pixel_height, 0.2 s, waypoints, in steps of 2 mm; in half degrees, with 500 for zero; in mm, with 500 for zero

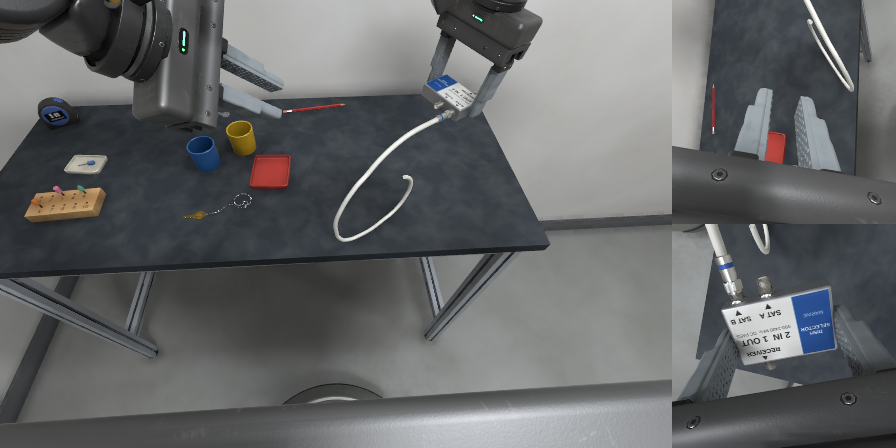R 179 281 434, -10 99 1, -58 -7 81, 74. L -72 202 302, 57 69 44, -7 58 -81, 20. Camera 1343, 0 82 57, 100 0 0

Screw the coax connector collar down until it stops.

R446078535506474495490 L267096571500500500500
